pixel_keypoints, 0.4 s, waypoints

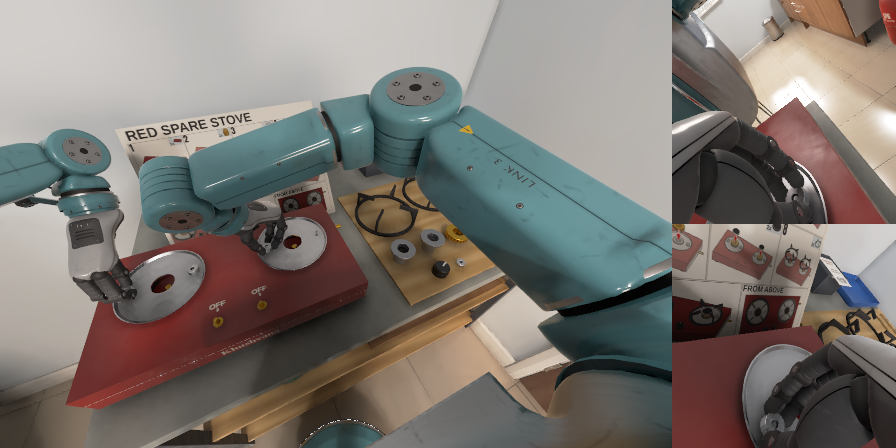R -144 42 463, -7 71 70, 60 -54 59, 10, tips 11 33 123, 24 58 125, 6 58 125. L -372 113 394, -6 74 67, -46 -61 64, 10, tips 16 -34 125, 25 -59 125, 6 -58 125. Base. Head -23 46. Camera 1276, 0 -70 -72

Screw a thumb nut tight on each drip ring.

R419458493423536489436520500t500499500i500501500m500501500 L238523490287582494287605490t500501500i500499500m500499500 B500500500 E501500
